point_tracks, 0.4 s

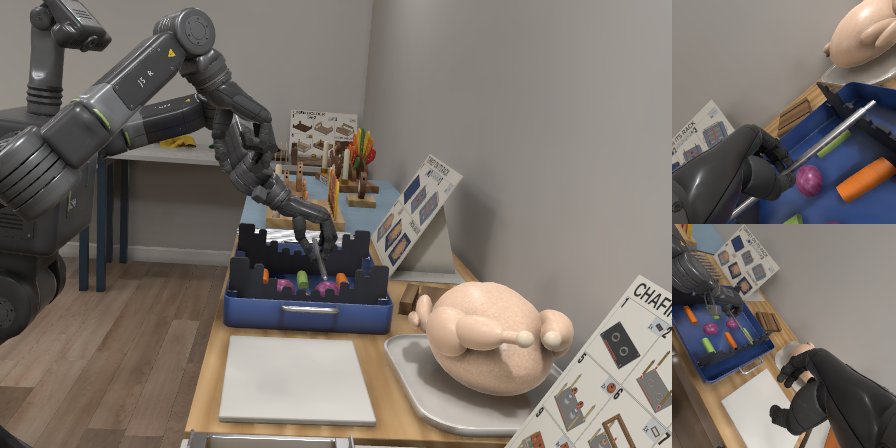R -153 -94 1162, -8 97 21, 87 -4 49, 32, tips 15 23 124, 23 71 125, 7 70 126, -10 40 66, -21 39 60. L -36 64 1543, 20 95 25, -98 20 3, 7, tips 16 -35 125, 21 -57 125, 4 -56 126, -12 -54 122, -27 -52 109. Base. Camera 1349, 8 -97 -21
0: (243.5, 89.0, 1.137)
1: (224.4, 164.5, 1.149)
2: (254.9, 164.6, 1.175)
3: (0.015, 0.023, 0.124)
4: (0.023, 0.071, 0.125)
5: (0.007, 0.070, 0.126)
6: (-0.010, 0.040, 0.066)
7: (-0.021, 0.039, 0.060)
10: (306.6, 199.2, 1.513)
11: (312.0, 254.2, 1.543)
12: (324.3, 251.7, 1.543)
13: (0.016, -0.035, 0.125)
14: (0.021, -0.057, 0.125)
15: (0.004, -0.056, 0.126)
16: (-0.012, -0.054, 0.122)
17: (-0.027, -0.052, 0.109)
base: (0.000, 0.000, 0.000)

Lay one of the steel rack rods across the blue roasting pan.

0: (243.4, 88.9, 1.137)
1: (224.3, 164.4, 1.150)
2: (254.7, 164.5, 1.175)
3: (0.015, 0.024, 0.124)
7: (-0.021, 0.040, 0.060)
10: (306.8, 202.1, 1.518)
11: (314.0, 256.8, 1.546)
12: (323.2, 255.0, 1.545)
13: (0.014, -0.050, 0.119)
14: (0.020, -0.049, 0.123)
15: (0.004, -0.054, 0.125)
16: (-0.012, -0.051, 0.120)
